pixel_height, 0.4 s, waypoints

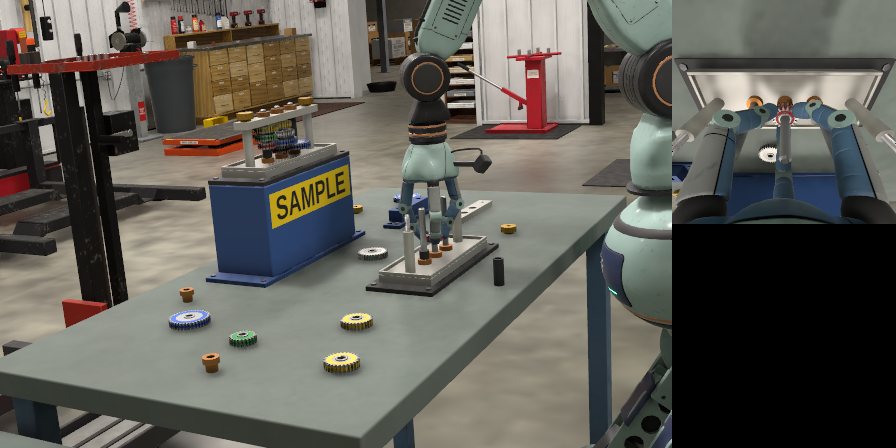R 127 380 1473, 0 100 0, -86 0 -51, 19, tips 0 -17 146, 16 10 145, -15 8 146. Base. Camera 438, -2 23 97, 100 8 0

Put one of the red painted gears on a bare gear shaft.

R433242041500500500485t500514493i482489490m519489489 B500500500
